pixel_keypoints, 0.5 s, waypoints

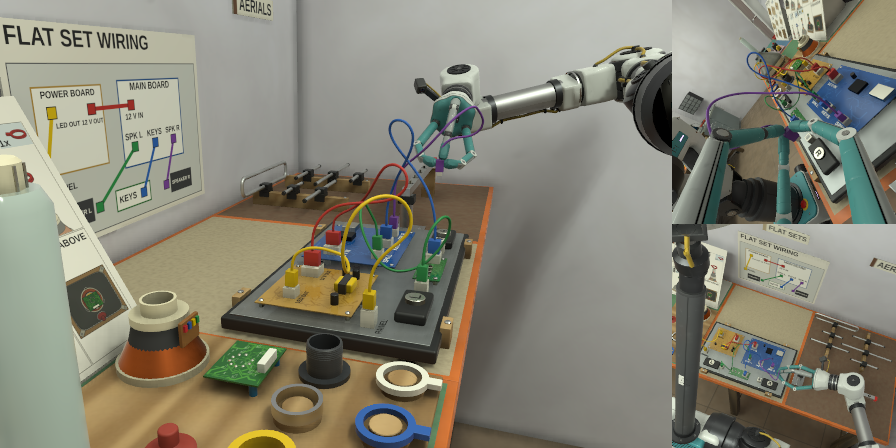R 173 -106 864, -27 60 -75, -6 77 63, 6, tips 0 -6 199, 13 7 201, -8 4 200. Base. Camera 1042, 1 -96 -29

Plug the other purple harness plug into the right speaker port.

R615423446608476442605491438t500503499i480490492m513504497 B500500500
